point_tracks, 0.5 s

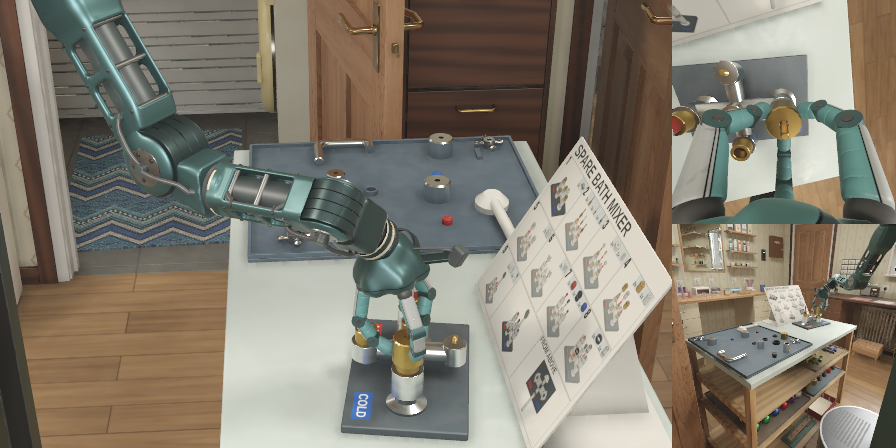R 95 157 1453, 22 89 40, -65 44 -62, 36, tips 0 -27 152, 23 13 152, -23 13 151. Base. Camera 956, -1 -88 -48
0: (387.8, 262.2, 1.405)
1: (419.1, 330.8, 1.470)
2: (393.3, 352.4, 1.435)
3: (0.000, -0.027, 0.152)
4: (0.023, 0.013, 0.152)
5: (-0.023, 0.013, 0.151)
base: (0.000, 0.000, 0.000)

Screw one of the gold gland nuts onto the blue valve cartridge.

0: (387.3, 263.3, 1.406)
1: (421.9, 340.4, 1.449)
2: (391.5, 343.9, 1.459)
3: (-0.001, -0.018, 0.149)
4: (0.011, 0.011, 0.148)
5: (-0.011, 0.009, 0.147)
